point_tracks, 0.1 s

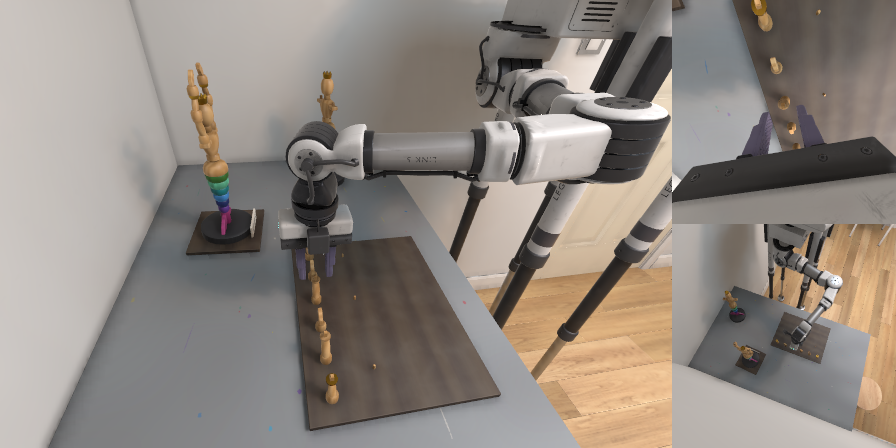R -36 81 566, -3 79 61, 98 -8 16, 36. Base. Camera 495, 3 -80 -60
0: (314.2, 213.4, 0.493)
1: (298.7, 270.3, 0.561)
2: (330.1, 267.1, 0.570)
base: (0.000, 0.000, 0.000)

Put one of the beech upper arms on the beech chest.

0: (314.2, 220.2, 0.499)
1: (300.3, 275.6, 0.568)
2: (328.6, 272.6, 0.576)
